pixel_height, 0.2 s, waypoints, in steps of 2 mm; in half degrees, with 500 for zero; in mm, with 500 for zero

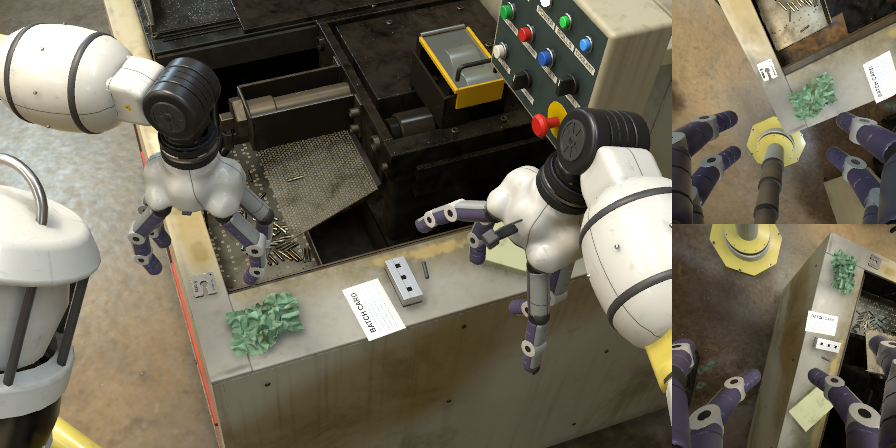R 237 1031 789, -28 96 8, -54 -23 81, 202, tips 29 -138 226, 29 133 227, -29 51 241, -29 -51 241. L -215 1078 884, -2 100 0, 99 2 -12, 144, tips 29 89 235, 29 -81 235, -29 -81 235, -29 80 235. Camera 2101, 0 75 66, 100 0 0

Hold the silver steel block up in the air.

R481281528504515513500t500497498i500500500m500497498r500503498 L221254508501483498482t500491500i500511500m500511500r500489500
